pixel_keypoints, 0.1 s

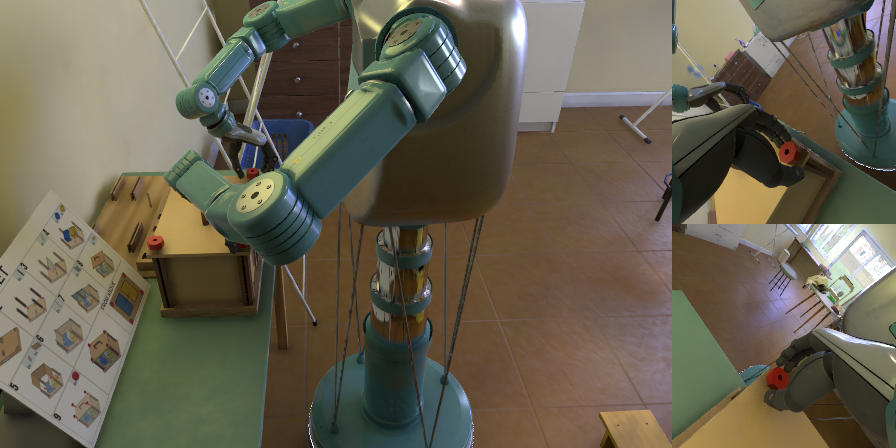R -196 -125 1345, 1 82 57, 95 -19 26, 40, tips 15 19 124, 24 74 126, 6 75 125. L -189 30 1124, 1 83 56, -32 53 -78, 41, tips 15 -19 125, 24 -75 125, 7 -74 125. Base. Camera 1597, -1 -82 -57

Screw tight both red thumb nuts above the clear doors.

R411350499407426494425415504t500501500i500498500m501500500 L397443499403533502405509499t500493499i500502500m500503500 B500500500
